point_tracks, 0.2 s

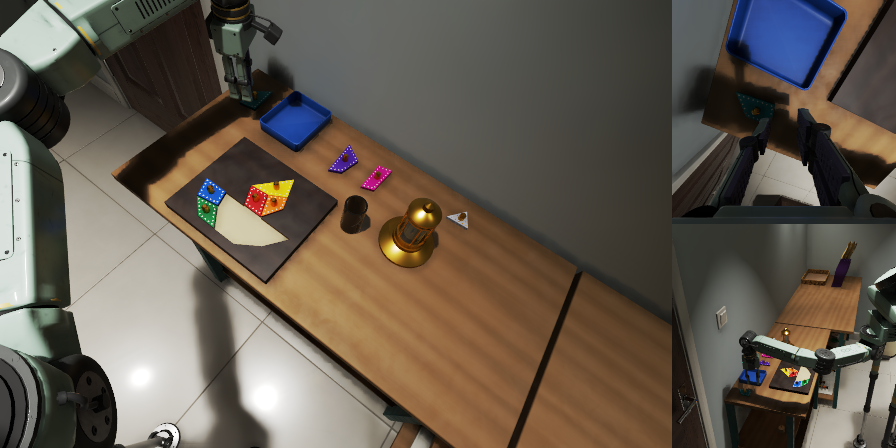R -193 -292 722, -10 48 87, -19 85 -49, 34. Base. Camera 603, 10 -47 -88
0: (233.9, 27.8, 0.618)
1: (247.1, 75.5, 0.736)
2: (238.9, 92.1, 0.709)
base: (0.000, 0.000, 0.000)

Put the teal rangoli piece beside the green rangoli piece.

0: (233.3, 14.8, 0.635)
1: (246.1, 62.7, 0.753)
2: (238.1, 78.7, 0.728)
